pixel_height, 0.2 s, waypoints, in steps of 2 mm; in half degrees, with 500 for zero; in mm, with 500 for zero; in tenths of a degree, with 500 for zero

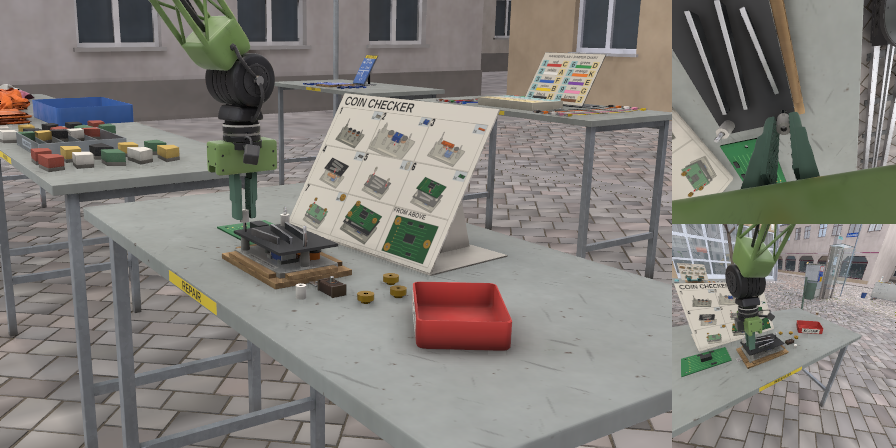R -159 323 1339, 0 100 0, -84 0 -53, 15. Base. Camera 1245, 0 24 97, 100 0 0

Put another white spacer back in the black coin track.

R243221460500500500493
